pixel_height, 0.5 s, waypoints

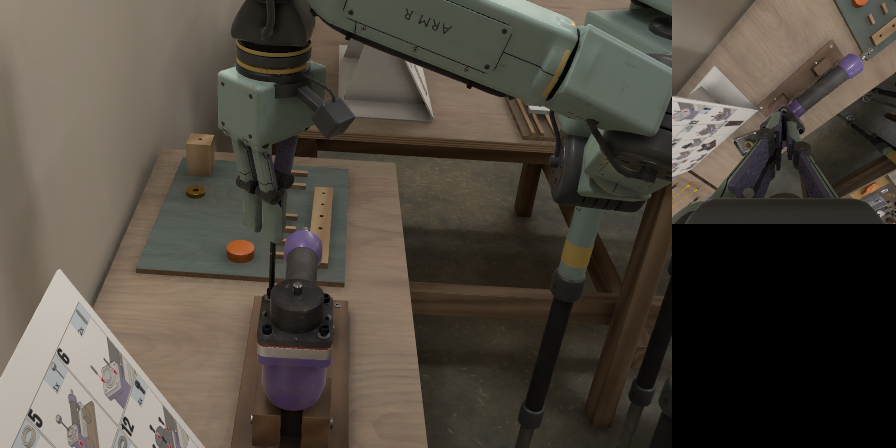R -38 401 664, 0 100 0, 67 0 75, 4. Camera 666, 3 52 85, 100 -6 0

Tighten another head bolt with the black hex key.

R269216263500529500496
